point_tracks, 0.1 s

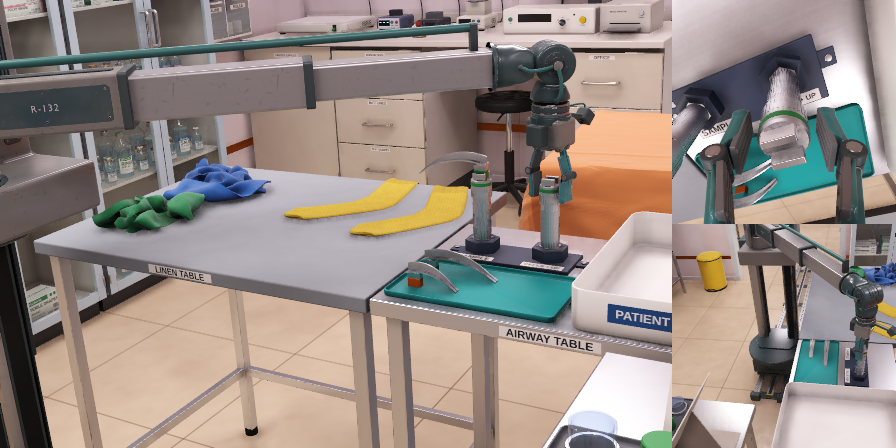R 377 -57 1580, 7 95 32, 63 20 -75, 52. Base. Camera 608, -7 -95 -32
0: (549.6, 123.9, 1.541)
1: (533.0, 187.1, 1.607)
2: (566.2, 194.4, 1.552)
base: (0.000, 0.000, 0.000)

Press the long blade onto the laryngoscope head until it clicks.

0: (549.6, 120.5, 1.539)
1: (532.5, 184.1, 1.604)
2: (566.7, 191.0, 1.551)
